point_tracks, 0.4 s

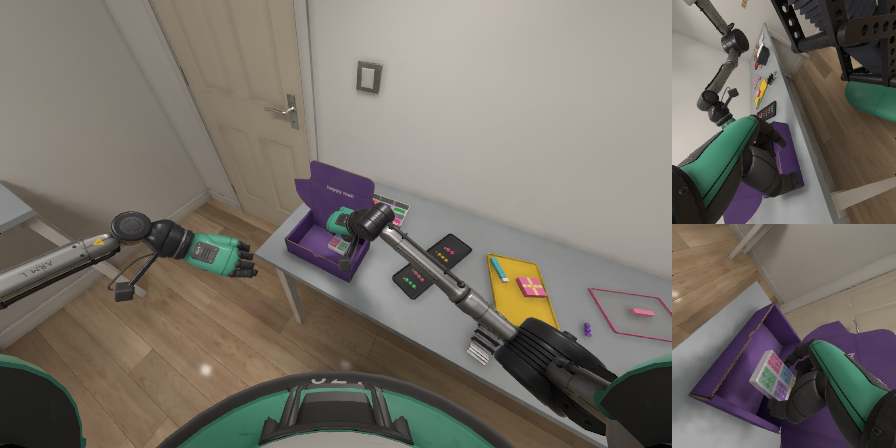R 25 40 657, 22 38 90, -84 -40 37, 33, tips 15 14 124, 16 79 125, 6 45 62, -10 43 56, -22 42 51. L -222 105 534, 16 29 94, -94 -25 24, 26, tips 15 -18 125, 15 -76 125, 6 -43 74, -10 -40 66, -21 -39 60. Base. Head 0 48. Camera 640, 0 -66 -76
0: (334.5, 220.7, 0.549)
1: (351.2, 240.4, 0.648)
2: (335.8, 232.8, 0.667)
3: (0.015, 0.014, 0.124)
4: (0.016, 0.079, 0.125)
5: (0.006, 0.045, 0.062)
6: (-0.010, 0.043, 0.056)
7: (-0.022, 0.042, 0.051)
10: (206.8, 260.3, 0.421)
11: (234.0, 264.2, 0.540)
12: (250.3, 269.9, 0.529)
13: (0.015, -0.018, 0.125)
14: (0.015, -0.076, 0.125)
15: (0.006, -0.043, 0.074)
16: (-0.010, -0.040, 0.066)
17: (-0.021, -0.039, 0.060)
base: (0.000, 0.000, 0.000)
head: (0.000, 0.839)

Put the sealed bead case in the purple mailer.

0: (329.9, 218.0, 0.558)
1: (344.0, 236.0, 0.661)
2: (333.1, 231.0, 0.673)
3: (0.016, 0.028, 0.122)
4: (0.017, 0.065, 0.123)
7: (-0.022, 0.042, 0.050)
10: (206.8, 260.5, 0.421)
11: (234.0, 264.3, 0.540)
12: (250.5, 270.0, 0.528)
15: (0.006, -0.043, 0.075)
